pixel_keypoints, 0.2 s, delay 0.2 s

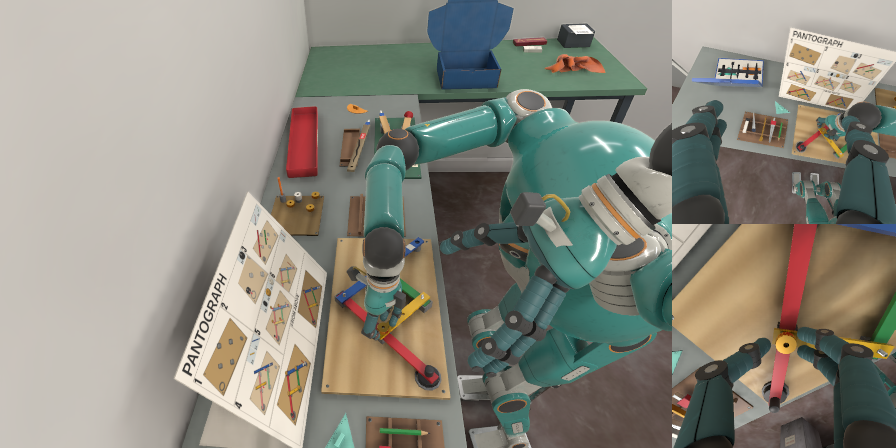R 96 212 869, 6 73 68, 61 -57 55, 29, tips 0 -23 146, 12 23 146, -12 23 147. L 144 79 453, -63 56 53, -6 -72 69, 126, tips 0 75 145, 12 -74 147, -12 -74 147. Base. Camera 809, -6 -73 -68

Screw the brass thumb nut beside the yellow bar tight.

R546597499542661501548640498t500507500i500495500m500492500 L733516500 B500500500
